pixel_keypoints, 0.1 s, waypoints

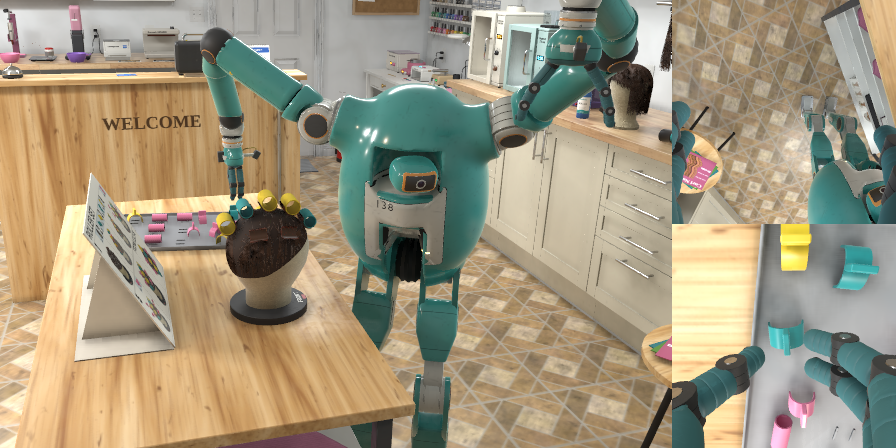R -310 -96 2135, -1 94 35, 33 33 -88, 28, tips 0 -23 146, 12 22 147, -12 23 147. L 402 -191 1224, -2 94 34, -97 -9 21, 126, tips 0 75 145, 12 -74 147, -12 -74 147. Base. Camera 722, 2 -94 -34

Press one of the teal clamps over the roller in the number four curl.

R396408503396463499398467505t500508500i500492500m500492500 L735232500684333500770340500 B500500500
